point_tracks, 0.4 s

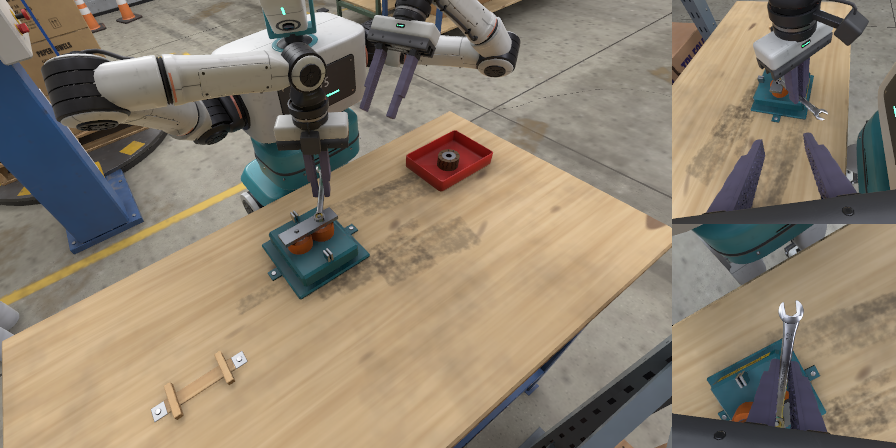R -31 -72 767, 8 67 73, 100 -2 -9, 13. L 87 -236 747, -31 92 23, -80 -38 46, 52. Camera 1488, -10 -67 -74
0: (313.0, 140.3, 0.679)
1: (312.6, 188.7, 0.768)
2: (328.1, 188.2, 0.765)
10: (398.3, 46.6, 0.720)
11: (362.7, 103.1, 0.763)
12: (393.1, 111.7, 0.730)

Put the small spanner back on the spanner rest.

0: (309.6, 139.2, 0.677)
1: (313.2, 187.9, 0.766)
2: (322.9, 187.0, 0.765)
10: (398.3, 46.6, 0.720)
11: (362.8, 103.1, 0.763)
12: (393.2, 111.6, 0.731)
